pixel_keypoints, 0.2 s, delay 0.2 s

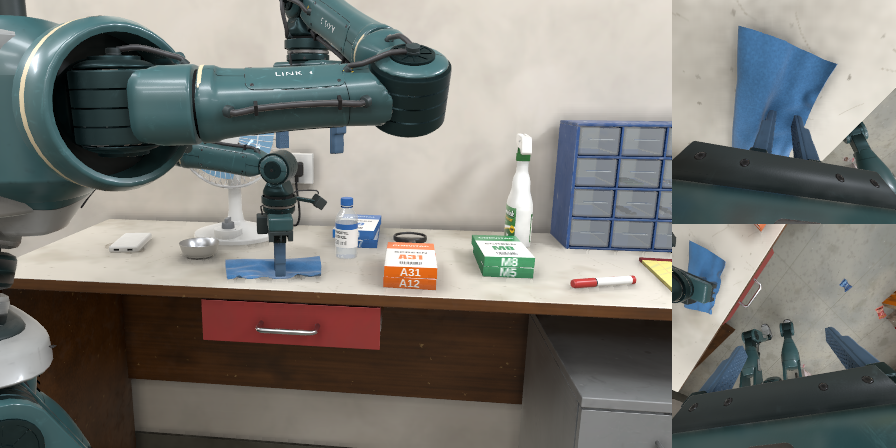R -42 -125 900, 0 98 22, 72 15 -67, 110. L -115 89 1196, -1 96 28, 15 28 -95, 22. Base. Camera 469, 1 -98 -22

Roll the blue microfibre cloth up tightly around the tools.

R471258500 L443470500444562496443550501 B500500500
